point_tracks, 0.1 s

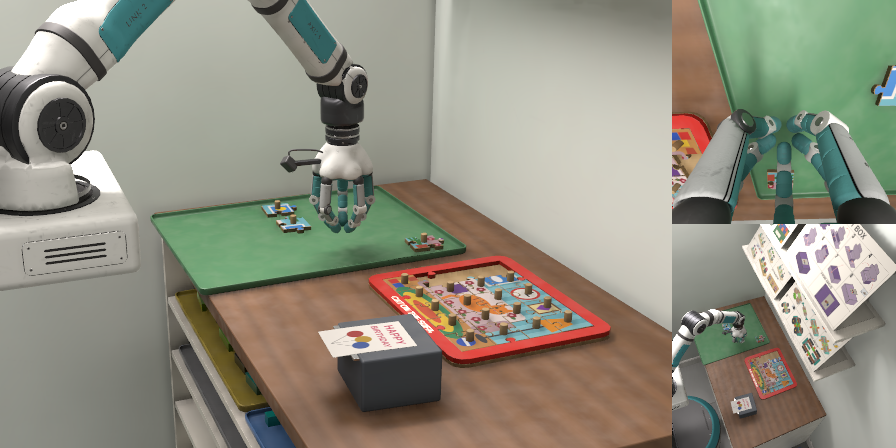R 12 -3 1754, 0 94 34, 59 -28 76, 20, tips 0 -19 146, 18 -6 146, 10 15 146, -10 15 146, -17 -6 146. Base. Camera 1423, 0 -94 -34
0: (341.5, 156.6, 1.714)
1: (335.0, 224.3, 1.739)
2: (348.2, 218.2, 1.770)
3: (0.000, -0.019, 0.146)
4: (0.018, -0.006, 0.146)
5: (0.010, 0.015, 0.146)
6: (-0.010, 0.015, 0.146)
7: (-0.017, -0.006, 0.146)
base: (0.000, 0.000, 0.000)

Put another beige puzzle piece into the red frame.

0: (326.2, 149.2, 1.758)
1: (319.6, 215.5, 1.783)
2: (333.8, 209.3, 1.815)
3: (0.000, -0.020, 0.146)
5: (0.011, 0.017, 0.147)
6: (-0.011, 0.016, 0.147)
7: (-0.019, -0.006, 0.147)
